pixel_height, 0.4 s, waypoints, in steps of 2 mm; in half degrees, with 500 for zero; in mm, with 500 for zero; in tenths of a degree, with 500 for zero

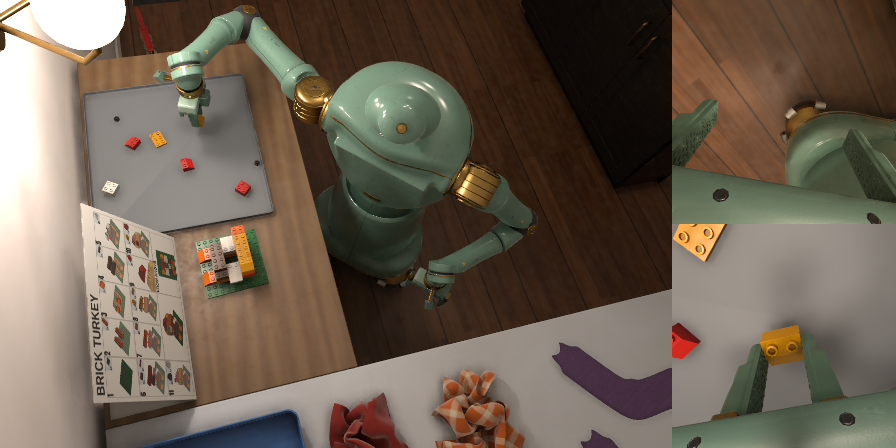R -261 1249 890, 0 100 0, 10 0 100, 30. L 462 1628 517, 0 100 -1, -87 0 50, 110. Base. Camera 2122, 10 90 42, 99 -11 0

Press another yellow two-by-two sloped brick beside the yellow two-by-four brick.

R205141446499442499470 L422292247 B500500500
